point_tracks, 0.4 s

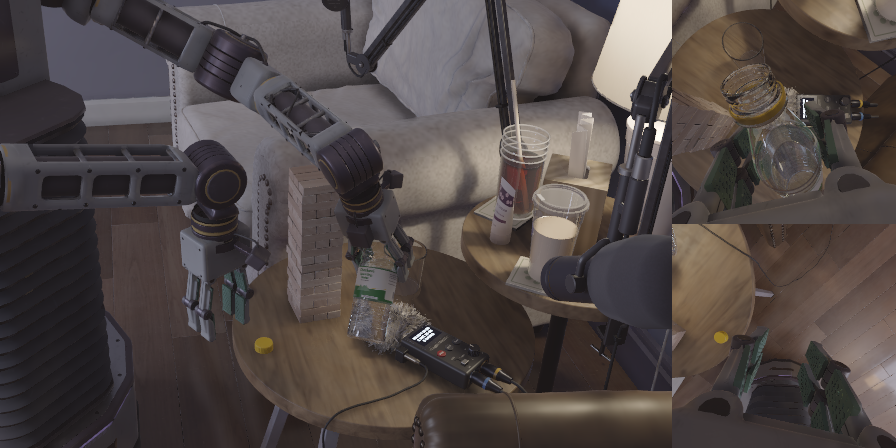R -169 131 1322, -3 85 52, -72 34 -60, 49. L 77 61 1469, 25 65 72, 90 11 -41, 59. Camera 1466, 4 -86 -51
0: (214.8, 244.1, 1.260)
1: (236.8, 304.5, 1.343)
2: (198.9, 323.6, 1.302)
10: (366.3, 211.2, 1.383)
11: (406.1, 263.7, 1.453)
12: (360.7, 257.7, 1.485)

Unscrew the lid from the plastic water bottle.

0: (185.3, 241.5, 1.156)
1: (207.7, 305.8, 1.242)
2: (170.4, 329.5, 1.195)
10: (322.5, 230.2, 1.349)
11: (375.9, 276.7, 1.412)
12: (337.9, 265.5, 1.459)
